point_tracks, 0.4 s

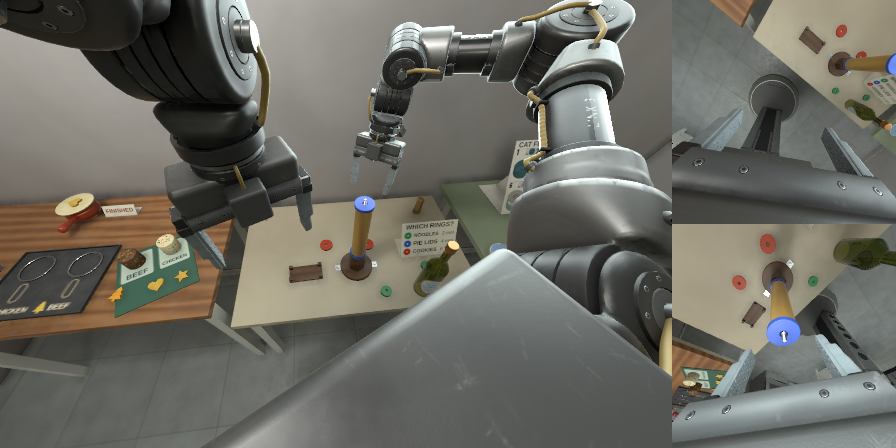R 90 -107 601, -15 81 56, 87 38 -32, 85. L -95 18 296, 0 63 77, 86 -39 32, 110. Base. Camera 1492, 0 -63 -77
0: (380.6, 137.2, 0.533)
1: (351.3, 177.0, 0.618)
2: (387.1, 189.7, 0.584)
10: (230.1, 159.4, 0.203)
11: (307.4, 218.1, 0.317)
12: (211.8, 258.5, 0.275)
base: (0.000, 0.000, 0.000)

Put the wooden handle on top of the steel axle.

0: (380.9, 137.5, 0.535)
1: (351.6, 177.2, 0.619)
2: (387.4, 189.8, 0.586)
10: (230.3, 158.8, 0.205)
11: (307.2, 217.6, 0.318)
12: (212.0, 257.7, 0.277)
base: (0.067, -0.003, -0.105)
